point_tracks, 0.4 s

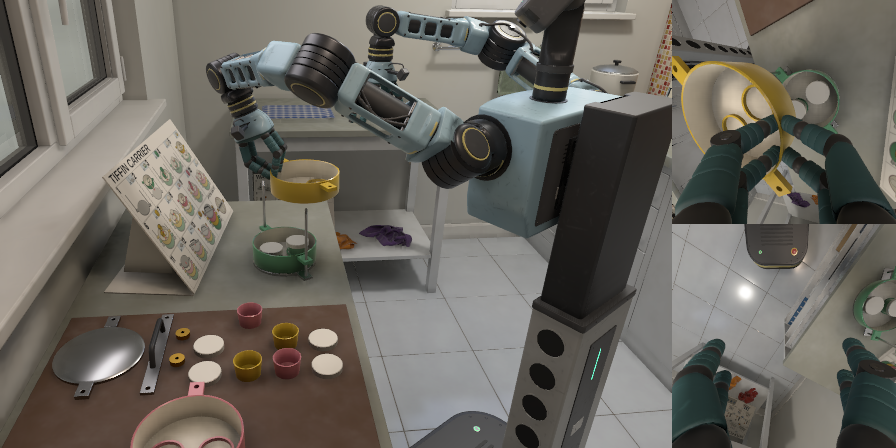R 103 -272 1322, -2 90 44, -77 26 -58, 112, tips 19 -66 131, 19 66 131, -19 66 131, -19 -66 131. L -141 -118 1157, 36 86 35, -91 26 32, 0, tips 19 3 129, 19 -9 131, -19 -8 131, -19 4 129. Base. Camera 636, 2 -90 -44
0: (378.9, 64.8, 1.269)
1: (394.8, 110.5, 1.360)
2: (356.3, 118.1, 1.284)
3: (0.019, -0.066, 0.131)
4: (0.019, 0.066, 0.131)
5: (-0.019, 0.066, 0.131)
6: (-0.019, -0.066, 0.131)
10: (247.6, 118.2, 1.115)
11: (266.8, 170.6, 1.160)
12: (274.8, 168.0, 1.153)
13: (0.019, 0.003, 0.129)
14: (0.019, -0.009, 0.131)
15: (-0.019, -0.008, 0.131)
16: (-0.019, 0.004, 0.129)
base: (0.000, 0.000, 0.000)

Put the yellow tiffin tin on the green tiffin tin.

0: (378.8, 64.8, 1.270)
1: (394.7, 110.5, 1.360)
2: (356.2, 118.1, 1.284)
10: (226.9, 133.9, 1.149)
11: (246.0, 184.2, 1.195)
12: (253.7, 181.8, 1.188)
13: (0.018, -0.010, 0.123)
14: (0.020, 0.032, 0.092)
15: (-0.018, 0.032, 0.092)
16: (-0.018, -0.018, 0.117)
